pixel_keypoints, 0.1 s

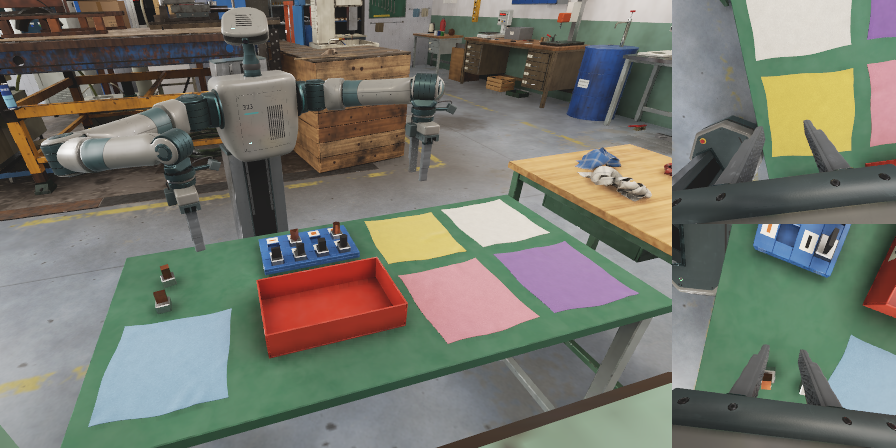R -365 45 985, 3 86 51, 45 44 -77, 47. L 258 -163 1177, 2 86 51, 27 48 -83, 63. Base. Camera 653, -3 -86 -51

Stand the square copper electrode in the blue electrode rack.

R324470488334521489338539490 L583366500586429500574415500
